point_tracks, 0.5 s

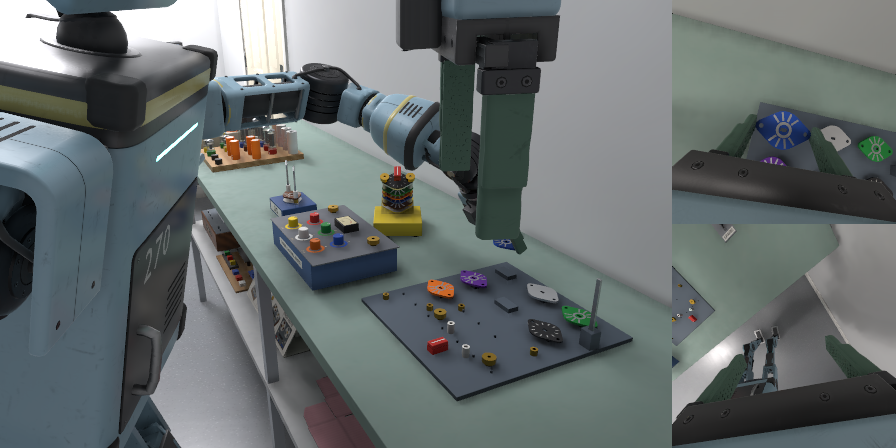R 82 -27 340, 4 93 37, -2 38 -93, 110. L 333 29 1112, 50 71 50, 39 33 -86, 74. Base. Camera 547, -4 -93 -37
0: (483.2, -42.4, 0.296)
1: (452.9, 150.0, 0.401)
2: (499.3, 217.5, 0.280)
10: (482.0, 192.8, 1.052)
11: (520.7, 246.6, 1.072)
12: (489.7, 229.8, 1.152)
base: (0.000, 0.000, 0.000)

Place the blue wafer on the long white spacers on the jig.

0: (482.9, -42.3, 0.295)
1: (452.8, 150.1, 0.401)
2: (499.1, 217.6, 0.280)
10: (469.4, 138.2, 1.034)
11: (508.3, 193.6, 1.055)
12: (478.9, 181.0, 1.133)
